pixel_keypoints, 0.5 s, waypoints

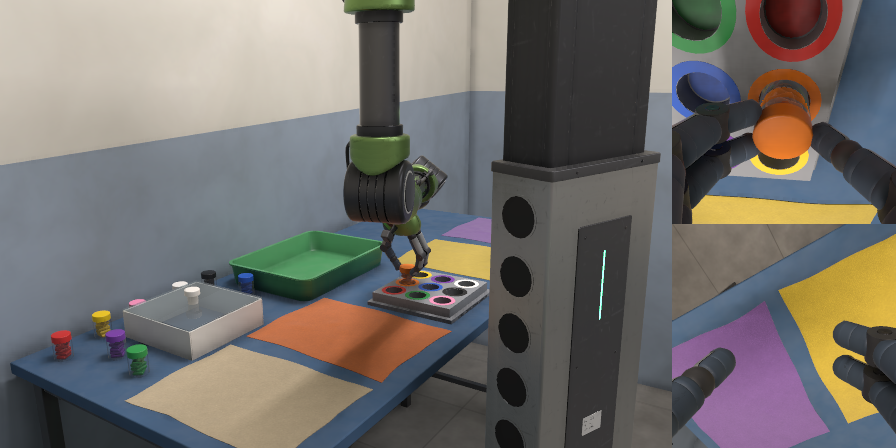R 550 -130 1692, 3 97 25, -85 15 -50, 60, tips 0 -39 145, 12 38 146, -12 38 146. L 163 96 1504, 16 90 41, -80 -13 58, 28, tips 0 24 145, 12 -22 146, -12 -21 146. Base. Camera 555, -3 -97 -26

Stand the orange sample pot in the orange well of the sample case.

R713355500722421501699427499t500500499i500500500m500500500 L563497503563564500575568505t500490497i500509497m500508498 B500500500
